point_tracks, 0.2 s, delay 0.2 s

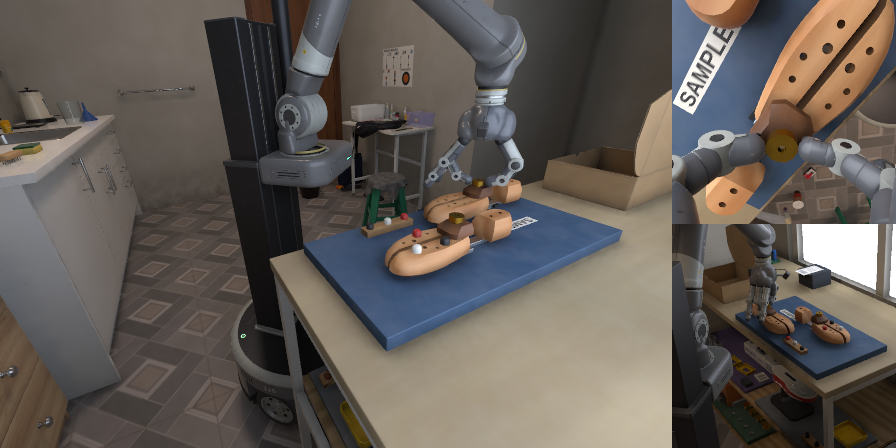R 329 -95 735, 5 90 44, -86 -18 47, 27, tips 0 -28 158, 30 106 172, 0 22 160, -30 99 175. Base. Camera 343, -5 -90 -43
0: (484.3, 129.5, 0.682)
1: (487.2, 183.6, 0.724)
2: (465.7, 181.3, 0.746)
3: (0.000, -0.028, 0.158)
4: (0.030, 0.106, 0.172)
5: (0.000, 0.022, 0.160)
6: (-0.030, 0.099, 0.175)
base: (0.000, 0.000, 0.000)

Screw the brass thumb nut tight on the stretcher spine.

0: (484.6, 129.7, 0.681)
1: (487.5, 181.4, 0.738)
2: (465.4, 184.0, 0.729)
3: (0.000, -0.031, 0.158)
4: (0.030, 0.123, 0.159)
5: (0.000, 0.029, 0.160)
6: (-0.030, 0.120, 0.162)
